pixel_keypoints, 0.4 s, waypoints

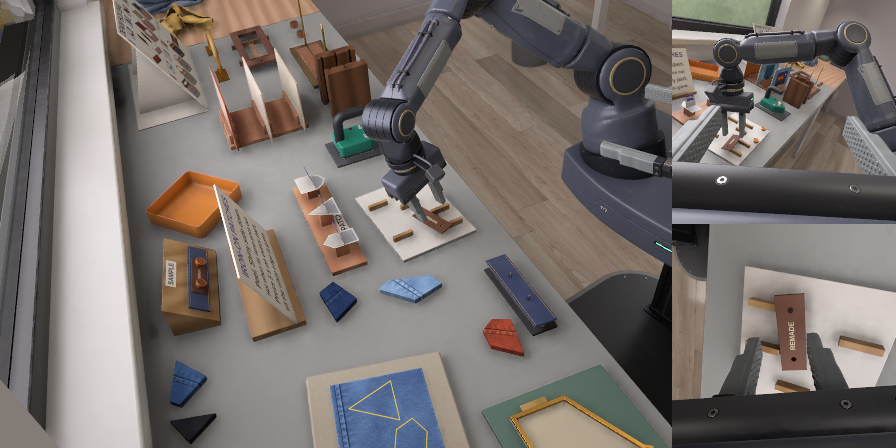R 178 -34 1166, 41 61 68, -71 68 -18, 40. L 407 -141 843, -68 -36 64, 65 -70 29, 110. Camera 826, -13 -74 -66

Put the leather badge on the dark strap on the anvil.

R576421519604473516583502514 L875381500817300500769392500
